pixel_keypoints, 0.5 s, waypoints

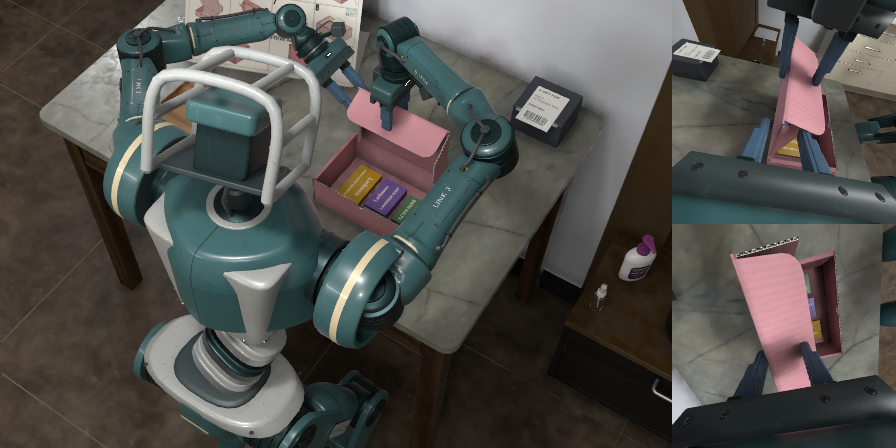R 117 -215 1803, 2 58 82, -58 67 -46, 46. L 45 -256 1860, 67 72 18, -59 66 -46, 39. Base. Camera 1569, -1 -58 -82

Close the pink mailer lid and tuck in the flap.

R559274502566324501549353502 L455273510485351507504323508 B500500500
